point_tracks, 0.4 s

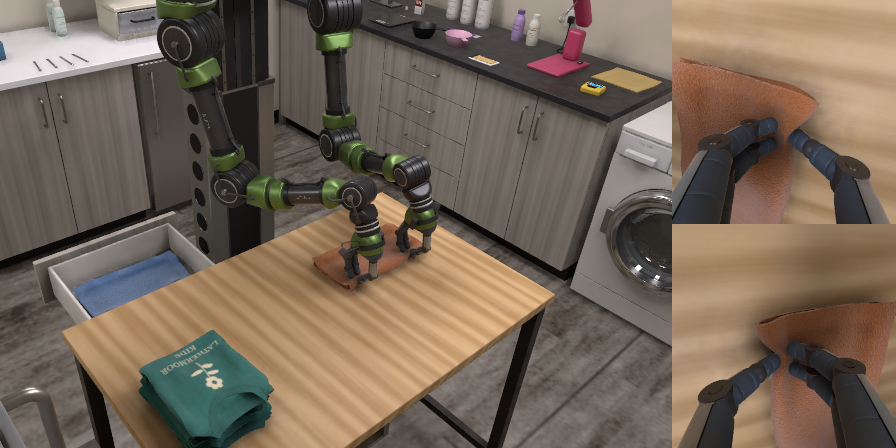R 56 130 1614, -19 72 67, -64 -61 47, 7, tips 0 -12 146, 12 11 147, -12 12 147. L 203 69 1728, -18 72 67, 71 57 -42, 11, tips 0 14 147, 12 -15 147, -12 -14 147. Base. Camera 1851, 5 -83 -56
0: (367.3, 241.2, 1.534)
1: (360.5, 277.3, 1.608)
2: (353.7, 270.6, 1.621)
3: (0.000, -0.012, 0.146)
4: (0.012, 0.011, 0.147)
5: (-0.012, 0.012, 0.147)
10: (420.9, 216.2, 1.648)
11: (413.4, 251.4, 1.721)
12: (404.7, 244.7, 1.735)
13: (0.000, 0.014, 0.147)
14: (0.012, -0.015, 0.147)
15: (-0.012, -0.014, 0.147)
base: (0.000, 0.000, 0.000)

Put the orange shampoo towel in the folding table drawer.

0: (366.7, 241.0, 1.536)
1: (359.0, 276.2, 1.612)
2: (353.8, 271.1, 1.622)
3: (0.000, -0.005, 0.146)
4: (0.012, 0.002, 0.147)
5: (-0.012, 0.003, 0.147)
10: (420.0, 216.2, 1.651)
11: (410.9, 250.1, 1.727)
12: (405.4, 245.9, 1.735)
13: (0.000, 0.012, 0.146)
14: (0.012, -0.012, 0.146)
15: (-0.012, -0.007, 0.146)
